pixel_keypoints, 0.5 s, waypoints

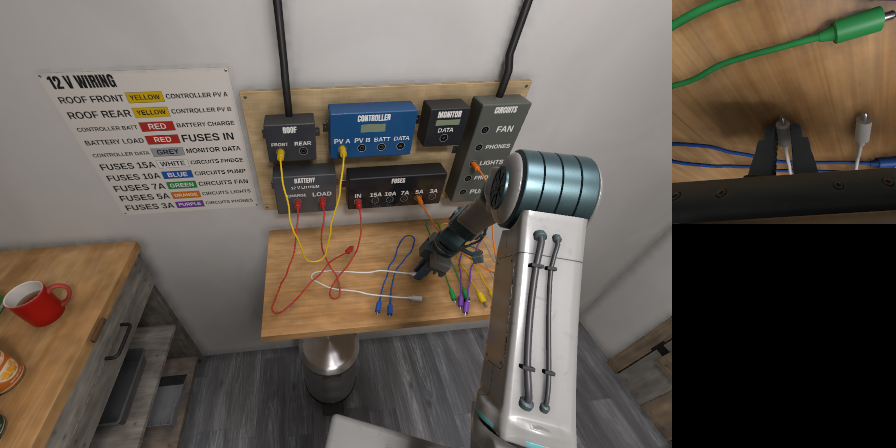R 238 141 877, -33 64 69, -19 68 -71, 13. Base. Head 15 43. Camera 1577, 0 -73 -68

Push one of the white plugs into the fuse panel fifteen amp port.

R605535499581567496581577503 B500500500
